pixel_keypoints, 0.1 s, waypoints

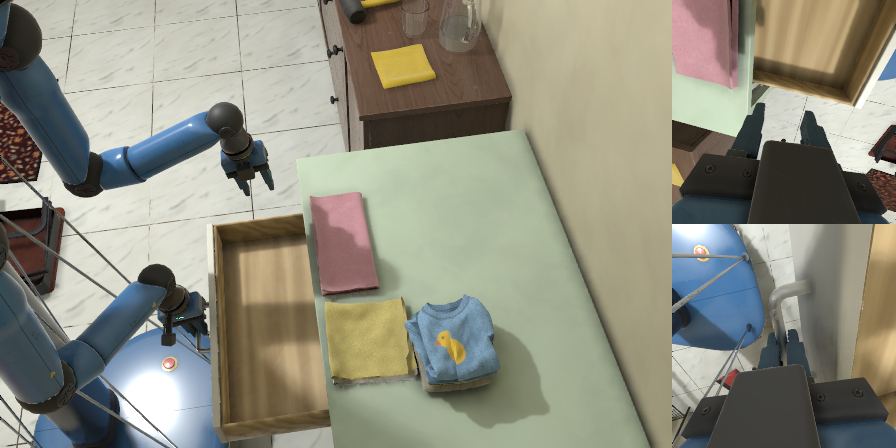R -316 243 1634, 24 55 80, 96 -25 -11, 12. L -178 -88 1624, 22 55 80, -97 23 10, 47. Base. Camera 2172, -5 -58 -81

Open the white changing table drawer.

R342620499353659500373651499 L406392500408447500436438500 B501500500
